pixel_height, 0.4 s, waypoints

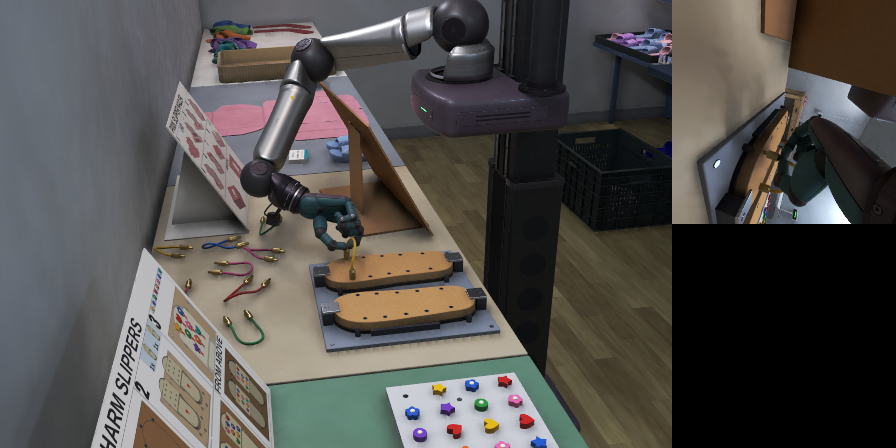R 3 628 1249, 40 53 -75, 89 -2 46, 0, tips 17 35 106, 19 50 108, 6 44 70, -10 40 62, -21 39 57. Base. Camera 689, -2 42 91, 100 4 0

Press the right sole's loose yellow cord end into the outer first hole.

R350251054500500500501t502520488i505482486m500500496r500500496l500500497 B500500500
